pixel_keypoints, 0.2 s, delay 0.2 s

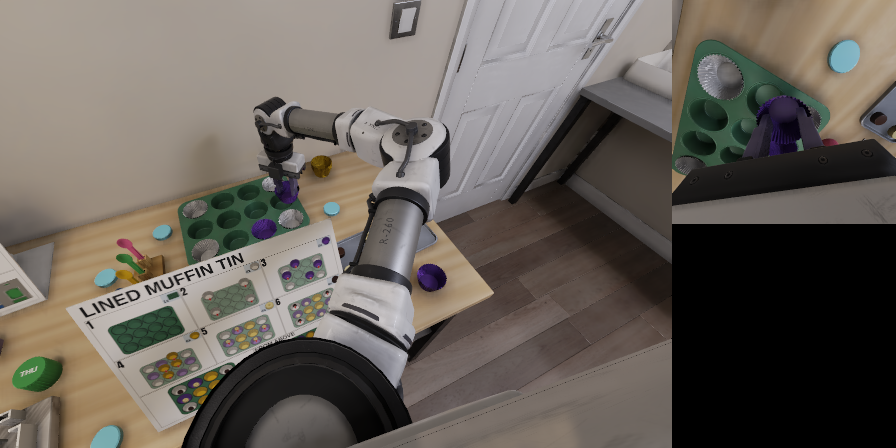R -137 -97 800, 1 62 78, 94 26 -21, 34. Base. Head -16 52. Camera 669, 0 -61 -79

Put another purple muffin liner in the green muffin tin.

R436396530433443528452451527 B500500500
